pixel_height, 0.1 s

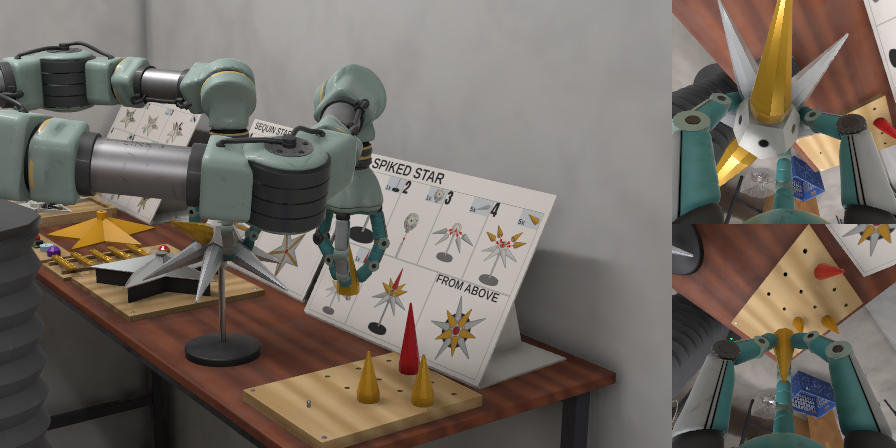R 18 427 1410, 0 100 1, 74 1 -67, 19, tips 0 -18 146, 15 9 146, -16 9 146. L -158 437 1574, -1 100 0, 87 1 50, 53, tips 0 24 146, 49 -28 146, -20 -11 146. Base. Camera 595, 0 25 97, 100 0 0

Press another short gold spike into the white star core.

R347272168500500500485t500516492i480489488m521487486 L230244161501500500485t500485493i477513497m522510489 B500500500
